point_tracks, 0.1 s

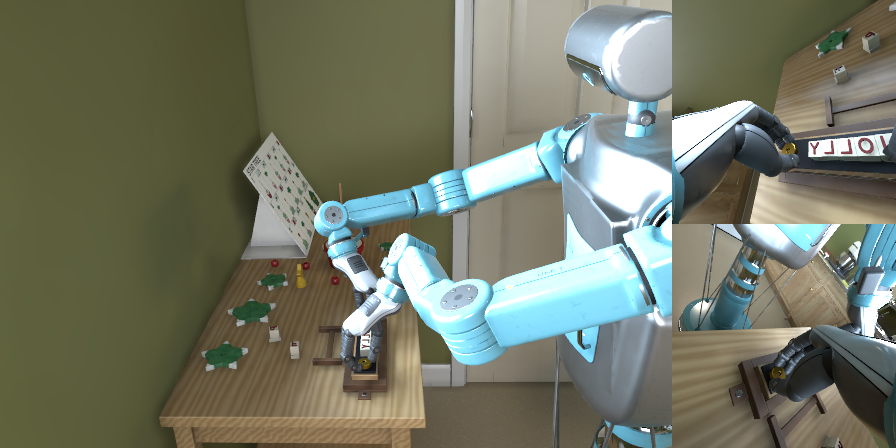R 67 197 1285, 7 92 38, 50 30 -81, 16, tips 15 32 124, 25 63 125, 5 63 125. L 55 259 1138, 7 92 39, 87 -24 43, 17, tips 16 -31 124, 24 -62 125, 7 -64 125. Base. Camera 729, -7 -92 -38
0: (363.4, 264.4, 1.239)
1: (361.8, 310.5, 1.299)
2: (370.8, 317.7, 1.270)
3: (0.015, 0.032, 0.124)
4: (0.025, 0.063, 0.125)
5: (0.005, 0.063, 0.125)
10: (360.3, 304.0, 1.091)
11: (371.6, 355.1, 1.146)
12: (355.2, 361.7, 1.130)
13: (0.016, -0.031, 0.124)
14: (0.024, -0.062, 0.125)
15: (0.007, -0.064, 0.125)
base: (0.000, 0.000, 0.000)

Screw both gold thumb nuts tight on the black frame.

0: (363.5, 265.0, 1.238)
1: (364.9, 312.2, 1.294)
2: (368.0, 317.1, 1.275)
3: (0.019, 0.063, 0.110)
4: (0.022, 0.048, 0.119)
5: (0.005, 0.047, 0.118)
10: (359.8, 304.4, 1.090)
11: (368.5, 357.6, 1.139)
12: (357.7, 360.0, 1.135)
13: (0.019, -0.065, 0.110)
14: (0.021, -0.046, 0.119)
15: (0.005, -0.048, 0.118)
